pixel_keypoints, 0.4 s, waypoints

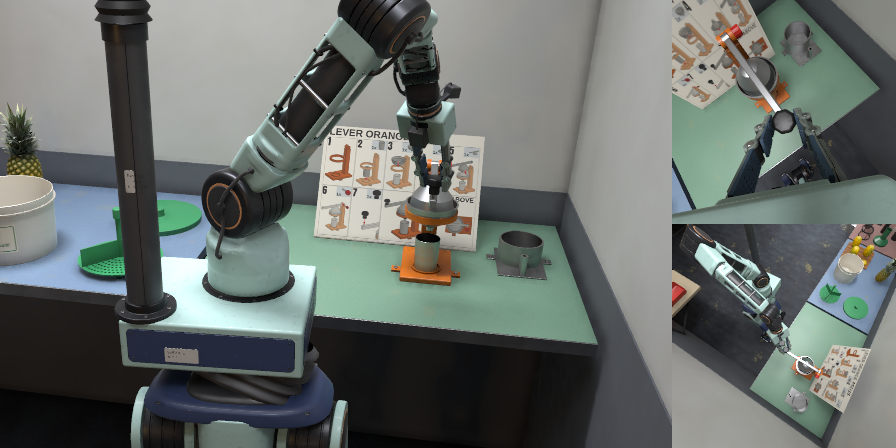R 201 -93 1451, 20 66 72, 86 23 -45, 35. Base. Camera 771, 4 -92 -39

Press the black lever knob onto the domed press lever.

R590368502587431500607438503 B500500500
